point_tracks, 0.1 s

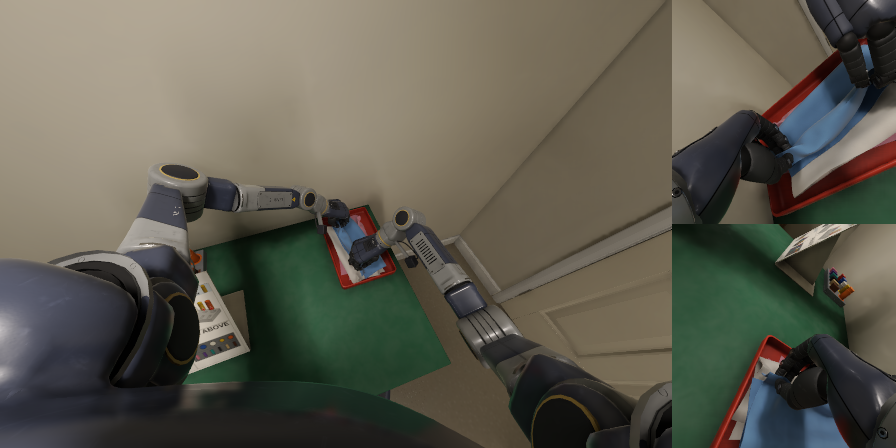R 91 141 753, 0 56 83, -97 20 -14, 0, tips 15 43 122, 21 57 124, 4 58 124, -12 54 121, -28 56 109. L 7 6 844, -3 49 87, -94 29 -19, 0, tips 17 -45 122, 21 -59 124, 4 -59 125, -12 -56 122, -28 -58 109. Base. Head 12 56. Camera 758, 0 -56 -83
0: (366.3, 248.3, 0.653)
1: (364.8, 264.2, 0.754)
2: (359.2, 265.5, 0.751)
3: (0.015, 0.043, 0.122)
4: (0.021, 0.057, 0.124)
5: (0.004, 0.058, 0.124)
6: (-0.012, 0.054, 0.121)
7: (-0.028, 0.056, 0.109)
10: (337.9, 206.8, 0.740)
11: (334.2, 225.3, 0.843)
12: (339.2, 223.8, 0.846)
13: (0.017, -0.045, 0.122)
14: (0.021, -0.059, 0.124)
15: (0.004, -0.059, 0.125)
16: (-0.012, -0.056, 0.122)
17: (-0.028, -0.058, 0.109)
base: (0.000, 0.000, 0.000)
head: (0.210, 0.977)

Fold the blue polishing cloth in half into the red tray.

0: (366.5, 248.5, 0.654)
1: (365.0, 264.3, 0.756)
2: (359.4, 265.7, 0.753)
3: (0.017, 0.056, 0.116)
4: (0.020, 0.050, 0.121)
5: (0.004, 0.054, 0.122)
6: (-0.013, 0.055, 0.121)
10: (338.4, 207.3, 0.741)
11: (334.4, 225.5, 0.844)
12: (339.4, 224.0, 0.848)
13: (0.018, -0.058, 0.116)
14: (0.020, -0.050, 0.121)
15: (0.004, -0.054, 0.123)
16: (-0.012, -0.055, 0.122)
